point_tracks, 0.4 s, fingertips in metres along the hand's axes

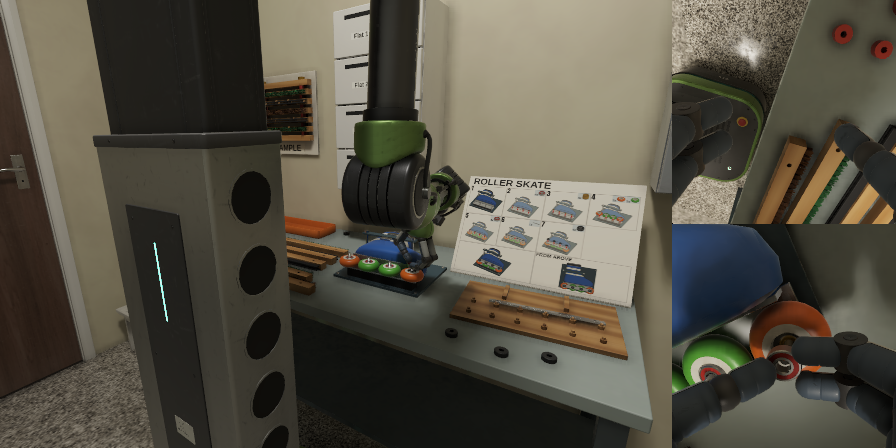R 195 106 933, -4 93 36, 55 32 -77, 9, tips 0 -13 128, 12 13 130, -12 14 130. L -416 -12 1094, 3 97 26, 36 -25 90, 65, tips 0 42 146, 12 -40 147, -12 -41 146. Base. Camera 426, -3 -97 -26
0: (416.5, 220.5, 0.890)
1: (406.9, 261.9, 0.945)
2: (415.1, 266.5, 0.922)
3 thumb: (0.000, -0.013, 0.128)
4 index: (0.012, 0.013, 0.130)
5 middle: (-0.012, 0.014, 0.130)
10: (191.4, 179.0, 1.063)
11: (206.1, 215.6, 1.132)
12: (186.2, 222.4, 1.056)
13 thumb: (0.000, 0.042, 0.146)
14 index: (0.012, -0.040, 0.147)
15 middle: (-0.012, -0.041, 0.146)
base: (0.000, 0.000, 0.000)

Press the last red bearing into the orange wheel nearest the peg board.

0: (410.5, 212.6, 0.903)
1: (405.0, 256.7, 0.946)
2: (415.2, 260.2, 0.917)
3 thumb: (0.000, -0.017, 0.128)
4 index: (0.012, 0.015, 0.130)
5 middle: (-0.012, 0.016, 0.130)
10: (191.5, 179.0, 1.063)
11: (206.2, 215.5, 1.133)
12: (186.2, 222.3, 1.056)
13 thumb: (0.000, 0.042, 0.145)
14 index: (0.012, -0.041, 0.147)
15 middle: (-0.012, -0.040, 0.146)
